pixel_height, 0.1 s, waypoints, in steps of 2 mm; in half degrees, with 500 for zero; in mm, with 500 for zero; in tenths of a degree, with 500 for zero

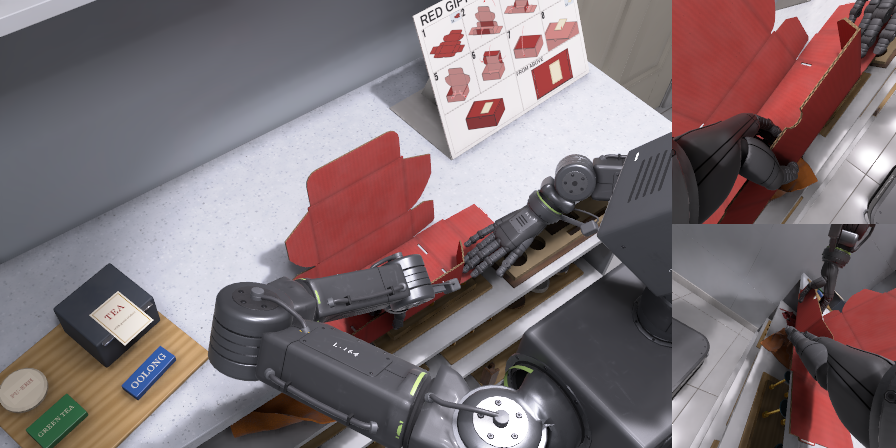R 319 1168 820, -4 100 -3, -91 -5 -41, 25, tips 47 87 63, 23 120 81, 6 128 86, -13 119 86, -34 103 71. L 102 1148 687, 9 97 -22, 36 -24 -90, 36, tips 15 -28 102, 18 -78 104, 3 -75 104, -10 -74 103, -23 -75 91. Base. Camera 2021, 1 79 61, 100 -1 0

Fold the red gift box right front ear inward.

R491252427501490498500t500500500i500500500m498500500r498504495l501500501 L391324432497500499505t498508502i500501500m500500501r500500500l500500500 B500500500
